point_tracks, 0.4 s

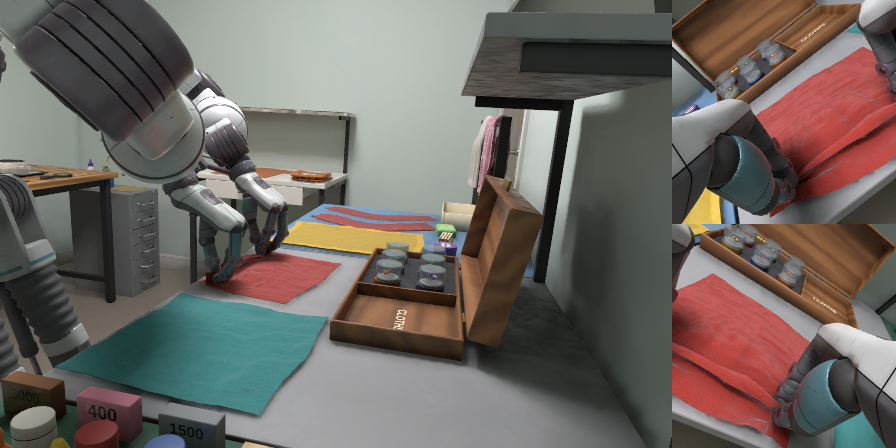R -221 91 898, -6 97 22, 95 13 -30, 0, tips 20 48 154, 30 63 155, 6 62 155. L -167 51 1076, -6 98 20, -93 -13 34, 0, tips 20 -49 153, 30 -59 154, 6 -63 155. Camera 1096, 6 -97 -22
0: (220.4, 209.1, 0.871)
1: (215.3, 269.5, 0.901)
2: (224.4, 271.2, 0.895)
3: (0.020, 0.048, 0.154)
4: (0.030, 0.063, 0.155)
5: (0.006, 0.062, 0.155)
10: (263.6, 193.7, 1.051)
11: (258.5, 244.7, 1.079)
12: (266.1, 245.9, 1.073)
13: (0.020, -0.049, 0.153)
14: (0.030, -0.059, 0.154)
15: (0.006, -0.063, 0.155)

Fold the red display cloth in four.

0: (220.1, 210.1, 0.871)
1: (215.0, 270.5, 0.901)
2: (224.1, 272.2, 0.895)
3: (0.026, 0.085, 0.137)
4: (0.028, 0.037, 0.143)
5: (0.007, 0.051, 0.149)
10: (263.4, 195.5, 1.053)
11: (258.3, 246.4, 1.081)
12: (265.9, 247.6, 1.074)
13: (0.025, -0.082, 0.138)
14: (0.028, -0.039, 0.144)
15: (0.007, -0.052, 0.148)
